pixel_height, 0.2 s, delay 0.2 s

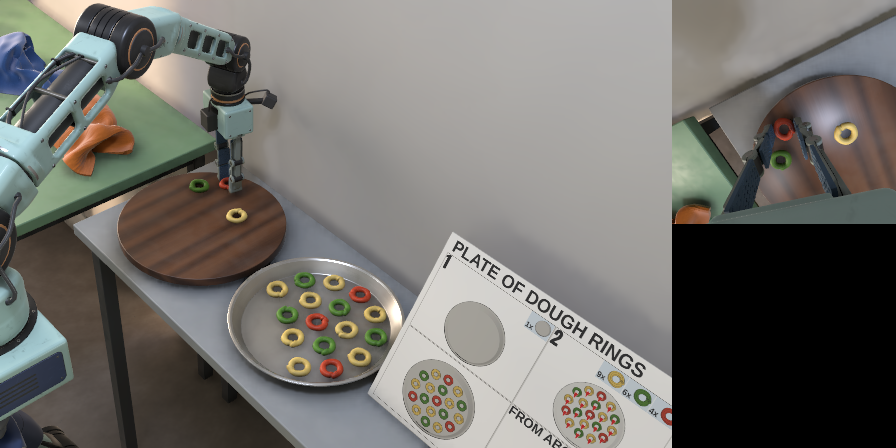R -145 1060 1409, 1 100 0, 55 -1 -84, 35. Base. Camera 1110, 4 64 77, 100 -6 0

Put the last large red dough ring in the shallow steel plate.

R230170074500507500495 B500500500
